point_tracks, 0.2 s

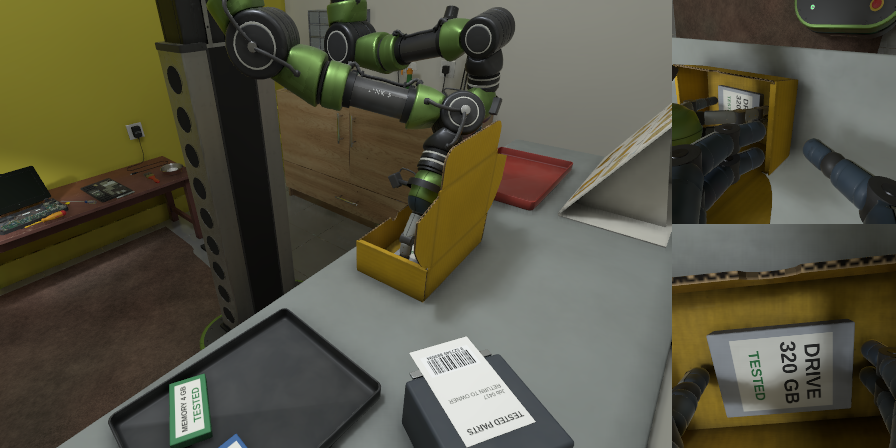R 163 42 722, 3 85 52, 66 -41 64, 121, tips 0 -70 146, 12 68 147, -12 68 147. L 250 -130 789, -30 95 13, 58 7 81, 30, tips 0 24 145, 12 -23 146, -12 -23 146. Base. Camera 435, -3 -86 -52
0: (428.7, 187.6, 0.660)
1: (401.7, 263.4, 0.677)
2: (440.4, 229.8, 0.767)
3: (0.000, -0.070, 0.146)
4: (0.012, 0.068, 0.147)
5: (-0.012, 0.068, 0.147)
10: (477.9, 101.2, 0.773)
11: (461.2, 161.6, 0.809)
12: (453.4, 156.6, 0.769)
13: (0.000, 0.024, 0.145)
14: (0.012, -0.023, 0.146)
15: (-0.012, -0.023, 0.146)
base: (0.000, 0.000, 0.000)

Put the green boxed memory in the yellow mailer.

0: (428.1, 175.7, 0.642)
1: (402.9, 253.8, 0.666)
2: (442.3, 217.2, 0.751)
10: (477.9, 101.2, 0.773)
11: (461.3, 161.6, 0.809)
12: (453.5, 156.6, 0.769)
14: (0.012, -0.024, 0.146)
